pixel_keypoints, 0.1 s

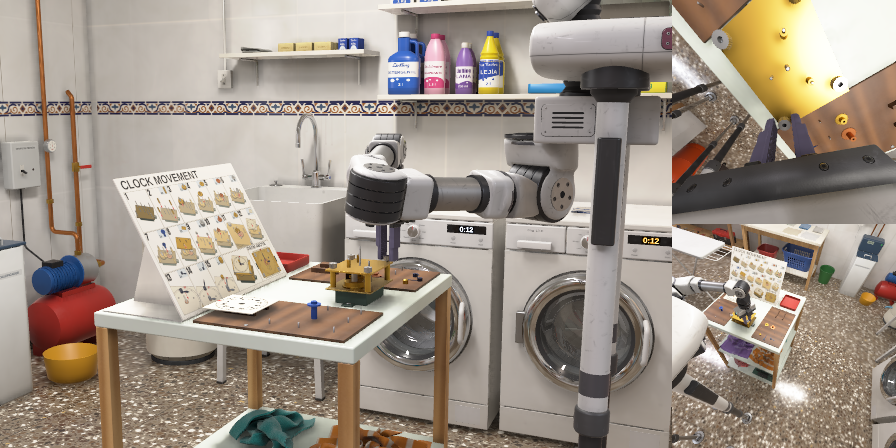R 111 65 1627, 1 99 16, -71 -11 69, 21. Base. Camera 403, 0 -99 -16

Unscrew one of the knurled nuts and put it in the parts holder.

R551461500554547497547541503 B500500500
